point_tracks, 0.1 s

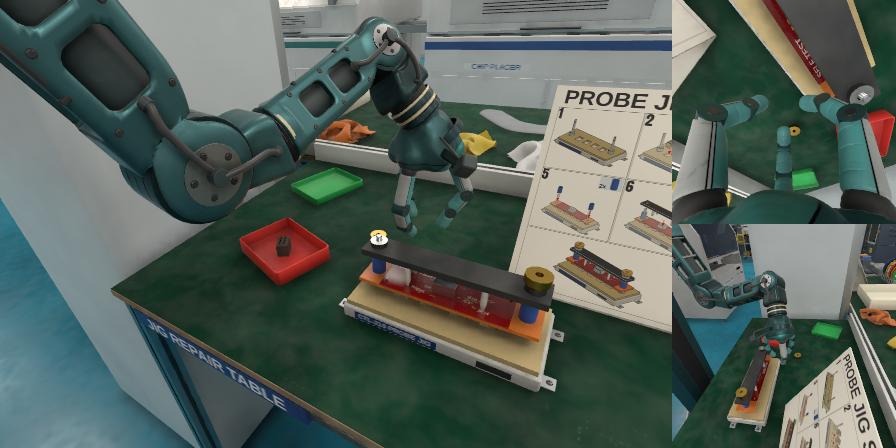R 129 -9 563, 7 84 53, -98 -5 21, 44, tips 0 -30 152, 26 15 152, -26 15 152. Base. Camera 408, -8 -84 -53
0: (424.7, 141.0, 0.500)
1: (442.3, 218.1, 0.557)
2: (399.2, 216.3, 0.570)
3: (0.000, -0.030, 0.152)
4: (0.026, 0.015, 0.152)
5: (-0.026, 0.015, 0.152)
base: (0.000, 0.000, 0.000)

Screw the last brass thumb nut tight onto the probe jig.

0: (410.7, 143.9, 0.527)
1: (428.4, 215.2, 0.589)
2: (388.1, 217.1, 0.593)
